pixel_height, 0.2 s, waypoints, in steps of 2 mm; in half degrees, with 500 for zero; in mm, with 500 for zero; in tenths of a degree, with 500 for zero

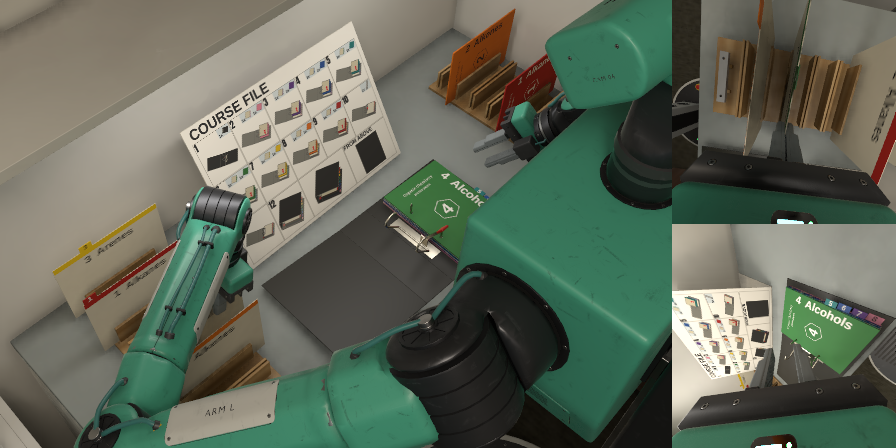R 276 1074 984, -70 69 19, 63 72 -31, 28. L -193 1097 673, -13 98 -13, -70 0 71, 0. Base. Camera 2086, 0 79 61, 100 0 0

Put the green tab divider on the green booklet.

R485153506 L216303496500500500499 B500500500
